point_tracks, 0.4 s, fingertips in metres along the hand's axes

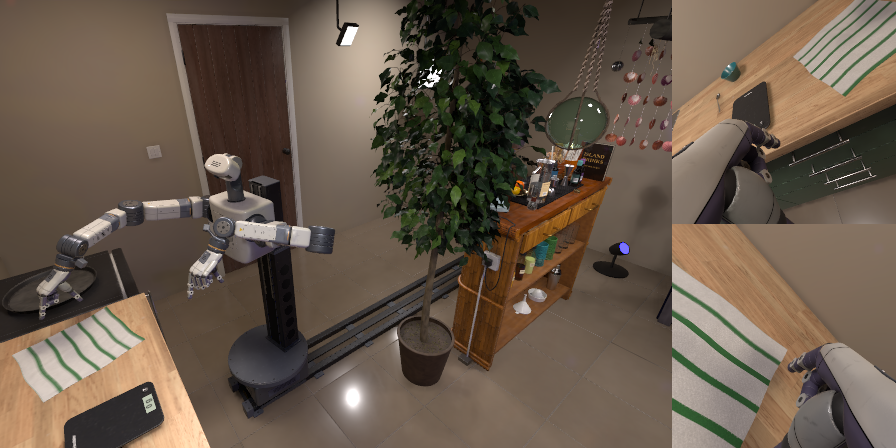R -977 296 1243, 3 90 44, -59 37 -72, 72, tips 15 -12 123, 15 106 124, 6 43 74, -10 40 66, -21 39 60. L -445 218 1198, 2 90 44, 67 -34 66, 72, tips 15 12 123, 15 -106 124, 6 -43 74, -10 -40 66, -21 -39 60. Base. Camera 1801, -2 -90 -44
0: (46.8, 278.3, 1.191)
1: (74.4, 299.5, 1.277)
2: (44.6, 313.5, 1.210)
3 thumb: (0.015, -0.012, 0.123)
4 index: (0.015, 0.106, 0.124)
5 middle: (0.006, 0.043, 0.074)
6 ring: (-0.010, 0.040, 0.066)
7 little: (-0.021, 0.039, 0.060)
10: (198.0, 256.7, 1.145)
11: (216.7, 280.7, 1.228)
12: (192.3, 293.1, 1.167)
13 thumb: (0.015, 0.012, 0.123)
14 index: (0.015, -0.106, 0.124)
15 middle: (0.006, -0.043, 0.074)
16 ring: (-0.010, -0.040, 0.066)
17 little: (-0.021, -0.039, 0.060)
base: (0.000, 0.000, 0.000)

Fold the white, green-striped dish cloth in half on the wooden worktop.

0: (46.9, 278.3, 1.191)
1: (73.5, 299.9, 1.274)
2: (45.6, 313.0, 1.212)
3 thumb: (0.015, -0.006, 0.125)
4 index: (0.015, 0.100, 0.126)
10: (198.2, 257.6, 1.146)
11: (216.1, 281.8, 1.228)
12: (193.3, 293.5, 1.171)
13 thumb: (0.015, 0.006, 0.125)
14 index: (0.015, -0.100, 0.126)
